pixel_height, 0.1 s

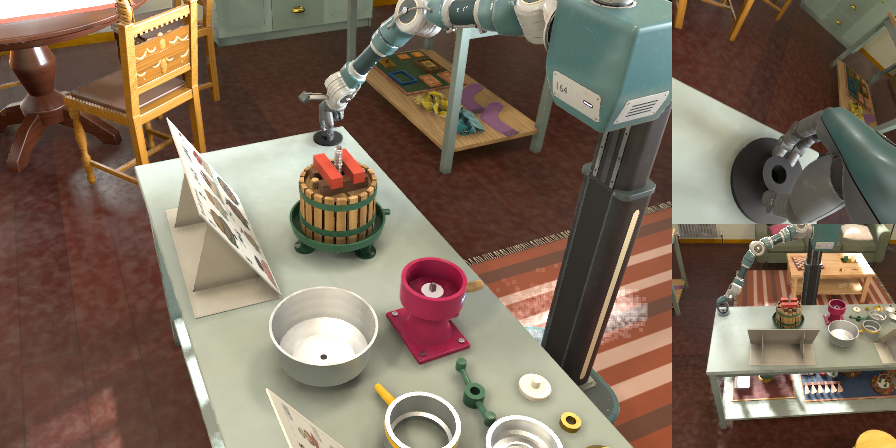R -15 957 1757, 2 100 1, -23 0 97, 32, tips 15 20 124, 24 67 126, 6 67 125, -10 41 58, -21 41 53. Base. Camera 980, 1 60 80, 100 -1 0

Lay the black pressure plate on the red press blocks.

R327131023500500500485t502521495i498487497m499492497r499501499l500501498
